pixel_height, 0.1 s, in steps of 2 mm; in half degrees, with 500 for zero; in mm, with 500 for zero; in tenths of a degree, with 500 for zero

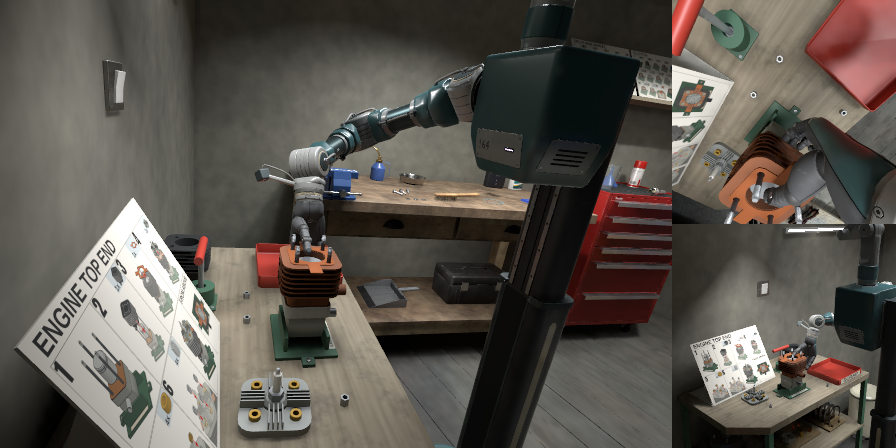R -27 318 712, 20 45 -87, -9 89 45, 75, tips 15 2 125, 21 92 126, 4 91 125, -12 92 122, -28 94 108. Base. Camera 1265, 4 30 95, 99 -12 0

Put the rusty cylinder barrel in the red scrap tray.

R303262474500500500492t500504500i500496500m500495500r500496500l501495501 B500500500
